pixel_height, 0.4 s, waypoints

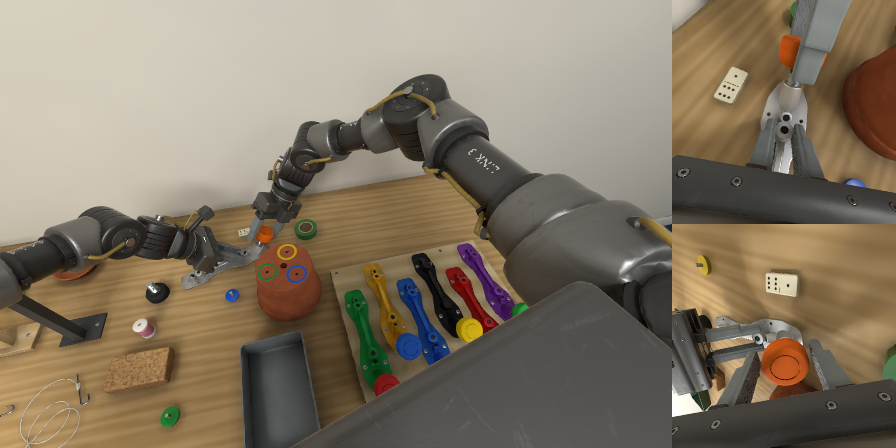R -189 587 467, -49 82 -30, 63 57 53, 58. L -255 616 425, 55 77 33, 52 0 -85, 19. Base. Camera 624, 0 76 65, 100 0 0

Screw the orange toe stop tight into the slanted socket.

R262234037554409533500 L236254007500500500489 B500500500
